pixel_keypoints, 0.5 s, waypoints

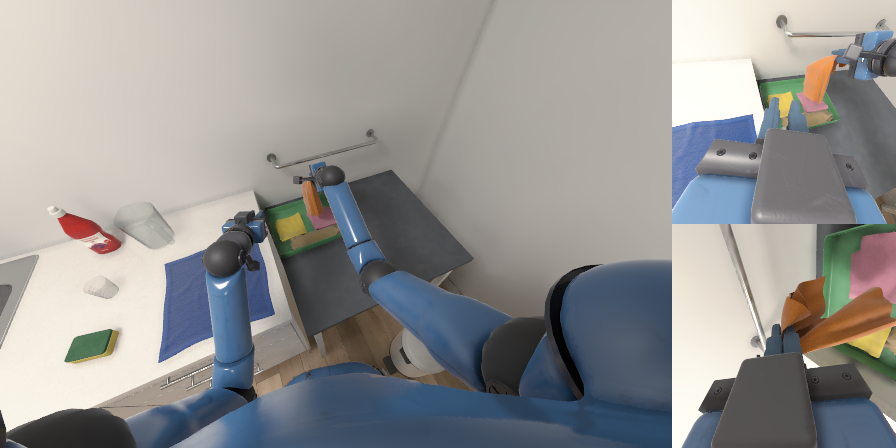R -86 -187 871, -33 -23 91, 26 91 32, 6. L -232 -24 657, -3 -42 91, 100 -2 2, 16. Base. Head -10 52. Camera 1630, 0 -61 -79

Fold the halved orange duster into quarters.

R485428502476423503477428499 L406514500427486500415487500 B500500500
